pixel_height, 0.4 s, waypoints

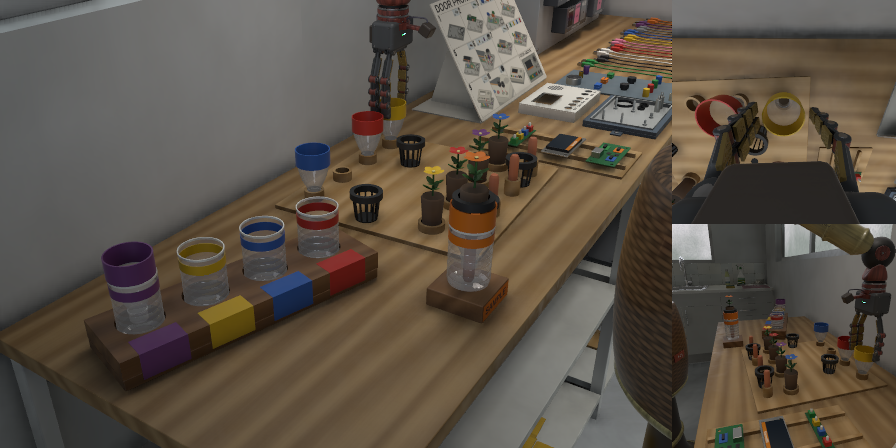R 105 507 1499, -1 100 0, 53 0 85, 82. Base. Camera 614, -1 47 88, 100 3 0

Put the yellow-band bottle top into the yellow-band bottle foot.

R390102107500500500471 B500500500
